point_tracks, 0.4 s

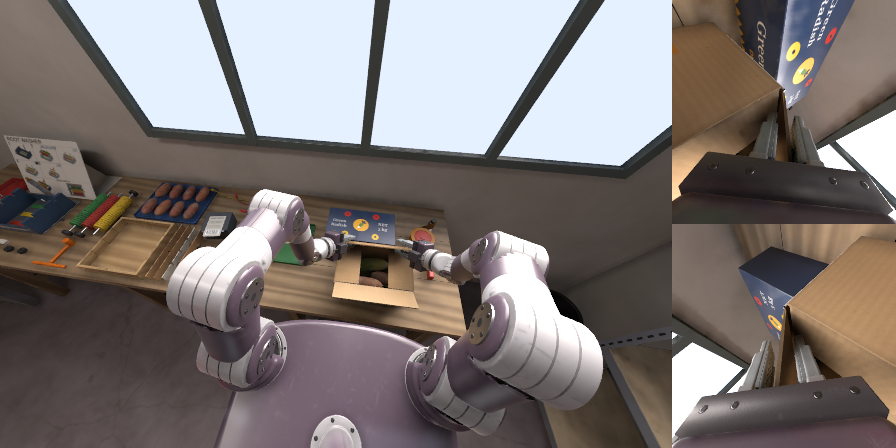R 239 83 830, -49 -23 84, -8 97 21, 30. L 54 65 846, 65 -10 76, 9 -97 -20, 21. Base. Head 8 53. Camera 902, 0 -61 -80
0: (426.4, 256.9, 0.729)
1: (400.5, 239.0, 0.825)
2: (398.5, 251.8, 0.836)
10: (328.0, 245.7, 0.755)
11: (349.9, 234.9, 0.842)
12: (348.8, 245.4, 0.850)
base: (0.000, 0.000, 0.000)
head: (0.138, 0.919)

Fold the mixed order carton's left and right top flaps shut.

0: (426.5, 257.1, 0.727)
1: (400.5, 239.0, 0.823)
2: (398.5, 252.1, 0.834)
10: (327.9, 245.7, 0.755)
11: (349.8, 234.9, 0.841)
12: (348.7, 245.5, 0.850)
